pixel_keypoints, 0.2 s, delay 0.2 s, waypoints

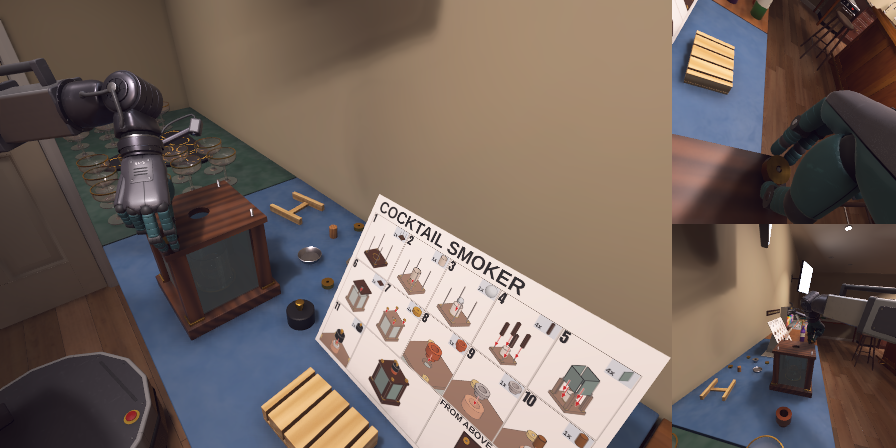R -275 23 645, 3 83 56, 24 54 -81, 26, tips 15 25 122, 23 66 123, 6 66 123, -8 28 66, -17 31 57. Base. Camera 1457, -2 -83 -56

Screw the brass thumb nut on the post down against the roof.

R312421499328508498340530500t500496500i500504500m500507500r499501506l500500504 B500500500
